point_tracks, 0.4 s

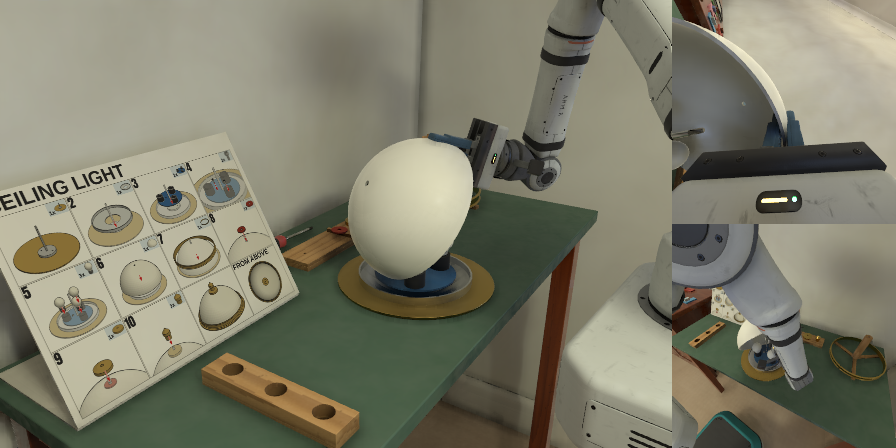R 165 -133 1011, -89 -13 -44, 27 -93 -25, 7. Base. Camera 497, -1 -93 -37
0: (490.7, 155.7, 1.064)
1: (432.1, 150.2, 1.014)
2: (437.1, 134.5, 1.007)
base: (0.000, 0.000, 0.000)

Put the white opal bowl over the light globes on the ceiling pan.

0: (489.9, 162.9, 1.070)
1: (432.8, 154.6, 1.018)
2: (436.7, 143.0, 1.013)
